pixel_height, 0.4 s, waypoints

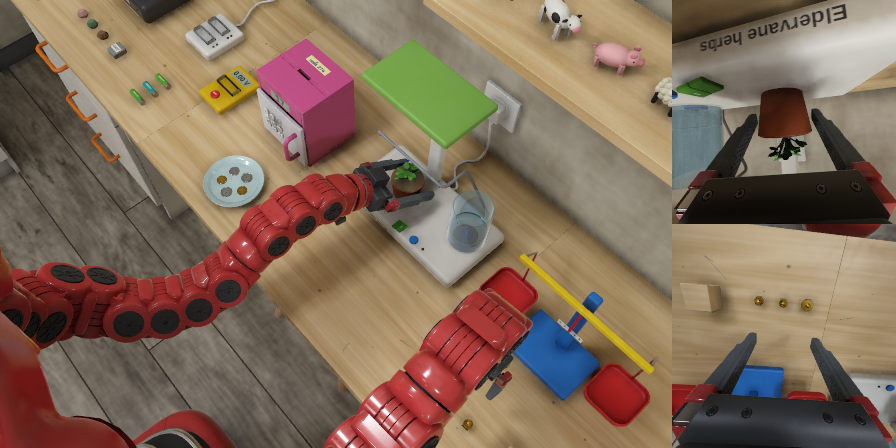R 178 1069 319, 0 100 1, -64 -1 77, 80. L 108 1088 715, 76 46 46, -51 0 86, 80. Camera 1152, -4 87 49, 100 4 0

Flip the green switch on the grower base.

R471371083 L381185103500500500500
